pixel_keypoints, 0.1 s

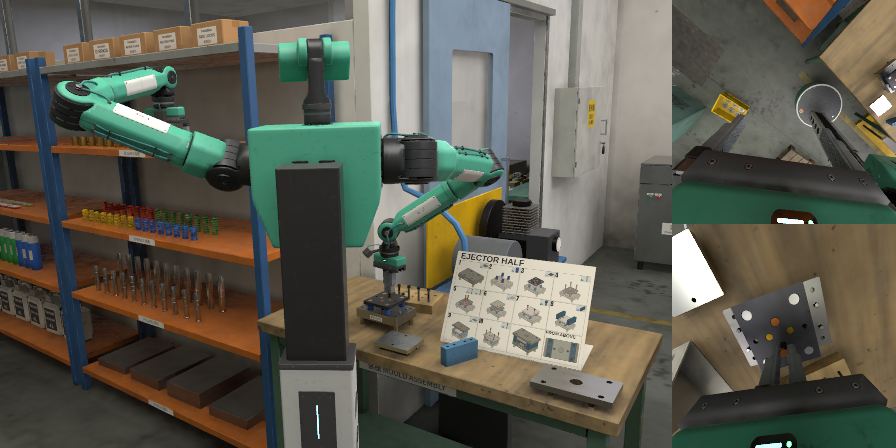R 184 223 1978, 2 98 21, -67 -14 73, 12. L -520 -238 1777, 4 98 21, 99 -2 -11, 110. Base. Camera 773, -4 -98 -22

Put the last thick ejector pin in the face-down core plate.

R552547500554598503550595498 L329326500 B500500500
